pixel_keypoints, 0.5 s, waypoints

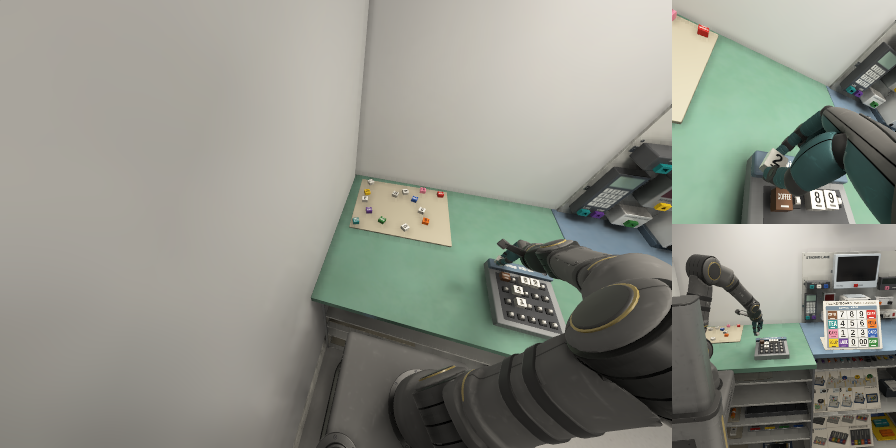R 473 101 639, -15 52 84, 71 -53 46, 7, tips 13 26 104, 13 53 105, 6 38 53. Base. Camera 638, 0 -64 -77

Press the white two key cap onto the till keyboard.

R750577387700610396698599396t504530486i506471485m500500501 B500500500
